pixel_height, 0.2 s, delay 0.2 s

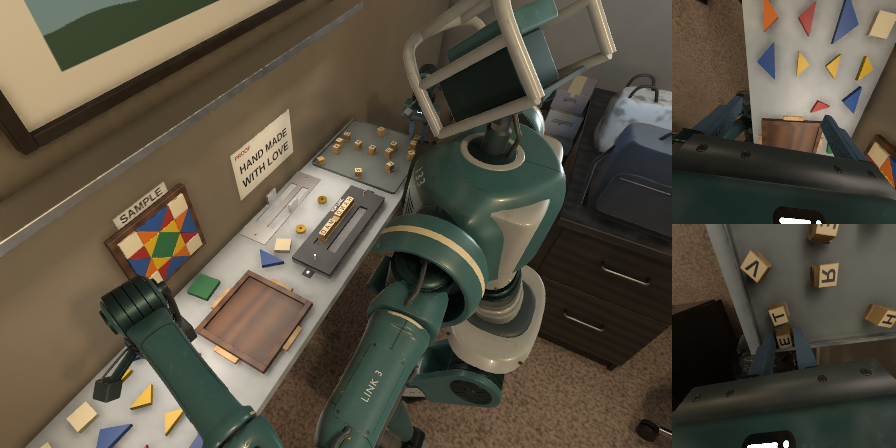R 262 770 1108, 0 100 1, -91 0 42, 26. L -256 638 265, -1 100 0, -77 -1 63, 110. Base. Camera 802, -1 73 68, 100 1 0

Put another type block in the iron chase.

R416137029500500500483 L181372164 B500500500
